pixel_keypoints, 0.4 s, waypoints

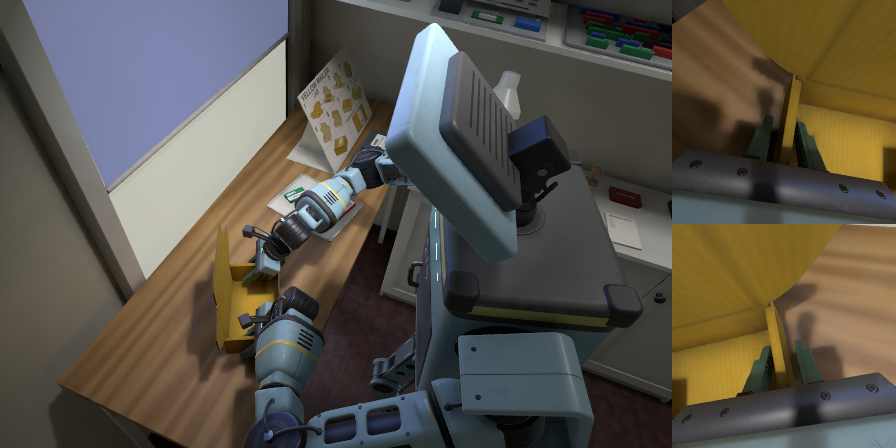R -240 136 1144, -65 55 52, -10 -74 66, 30. L -214 292 1006, -64 55 54, -9 -75 66, 30. Base. Camera 987, 8 -67 -74

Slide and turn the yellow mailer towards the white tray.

R438541503412586502413564502 L439651503412668503411696503
